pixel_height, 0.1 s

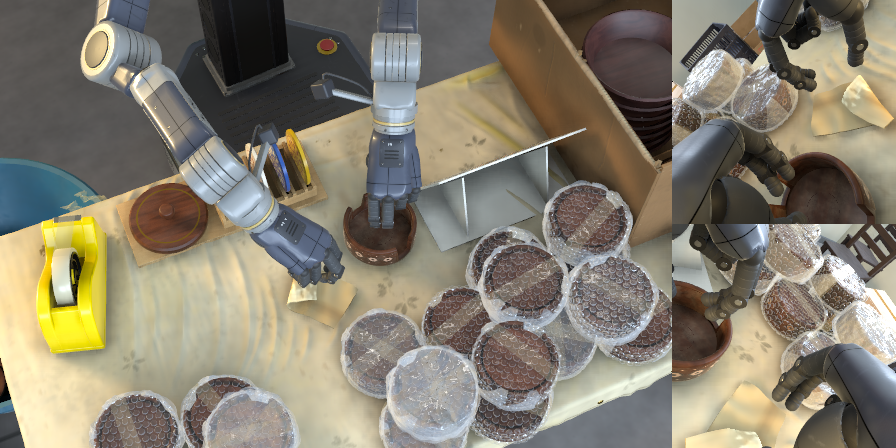R -64 1324 708, 2 100 0, 92 -2 -39, 39, tips 15 20 124, 24 74 125, 7 74 125, -10 40 66, -22 39 60. L 42 1325 807, 0 100 0, 4 0 100, 25, tips 15 -29 124, 21 -72 126, 4 -65 125, -10 -37 59, -21 -37 55. Camera 1408, -2 86 51, 100 2 0

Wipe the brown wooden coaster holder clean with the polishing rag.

R308267083500500503499t500500500i500500500m500500500r499500500l500499499 L379206082500500500499t500500500i500499500m500500500r500500501l501500500
